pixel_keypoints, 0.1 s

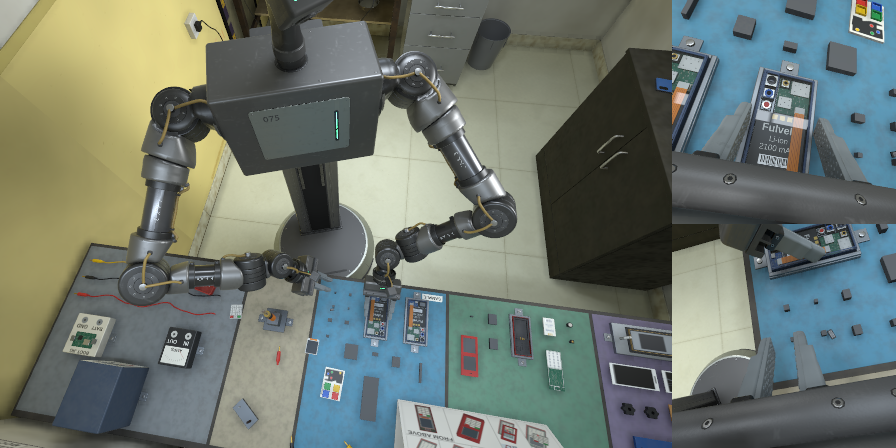R -28 189 1041, 66 39 65, -14 91 -40, 20. L 133 283 1049, -9 93 35, -99 -12 8, 64. Base. Camera 1113, -3 -40 -91

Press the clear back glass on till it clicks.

R463572500 L546583500528629500554635500 B500500500
